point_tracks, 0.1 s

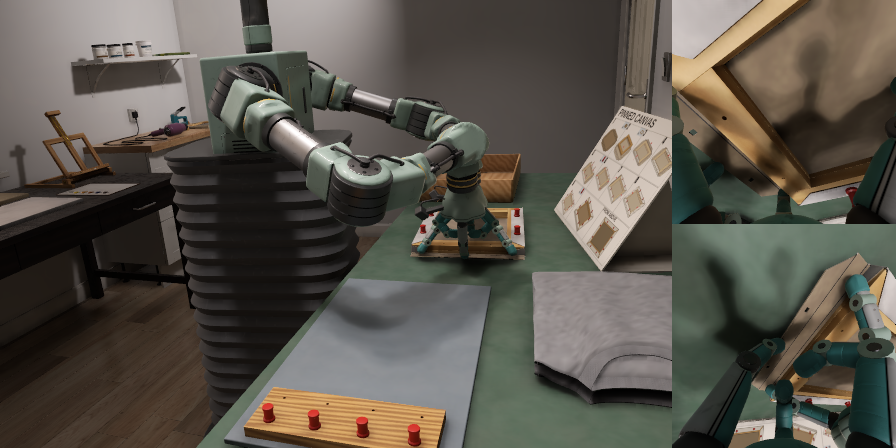R 272 52 1156, 15 85 51, 26 -53 80, 14, tips 0 -7 150, 17 10 108, -16 10 108. L 300 57 1247, 7 97 25, 29 -26 92, 142, tips 0 110 127, 96 -55 128, -96 -56 128. Base. Camera 441, -8 -95 -29
0: (461.9, 198.4, 1.095)
1: (463.3, 252.6, 1.142)
2: (464.5, 243.3, 1.170)
3: (0.000, -0.007, 0.150)
4: (0.017, 0.010, 0.108)
5: (-0.016, 0.010, 0.108)
10: (466.2, 196.4, 1.217)
11: (469.4, 237.9, 1.321)
12: (464.2, 259.5, 1.172)
13: (0.000, 0.110, 0.127)
14: (0.096, -0.055, 0.128)
15: (-0.096, -0.056, 0.128)
base: (0.000, 0.000, 0.000)

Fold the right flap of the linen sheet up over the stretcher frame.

0: (462.7, 194.0, 1.105)
1: (464.3, 247.4, 1.155)
2: (465.2, 238.8, 1.180)
3: (0.000, 0.003, 0.146)
4: (0.017, 0.009, 0.109)
10: (466.4, 199.6, 1.227)
11: (469.2, 243.9, 1.324)
12: (463.3, 260.7, 1.173)
13: (0.000, 0.106, 0.129)
15: (-0.096, -0.055, 0.129)
